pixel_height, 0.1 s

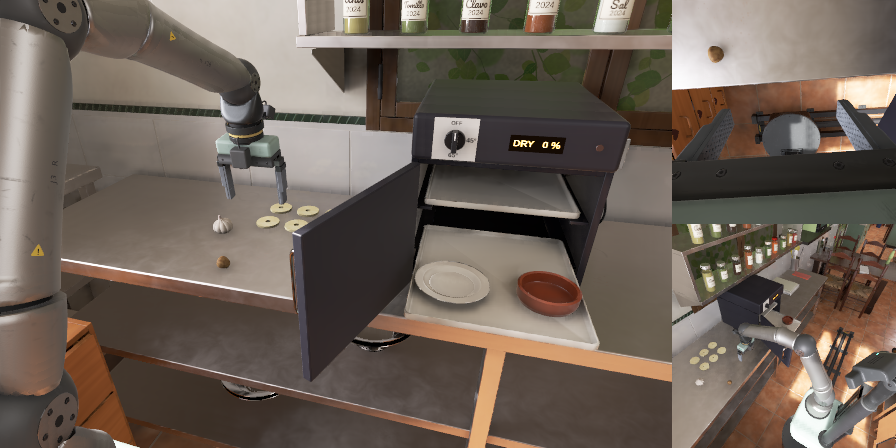R -168 336 787, 2 100 9, 96 0 -27, 104. Base. Camera 570, -1 46 89, 100 2 0

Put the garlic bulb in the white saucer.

R245195214505499499498 B500500500
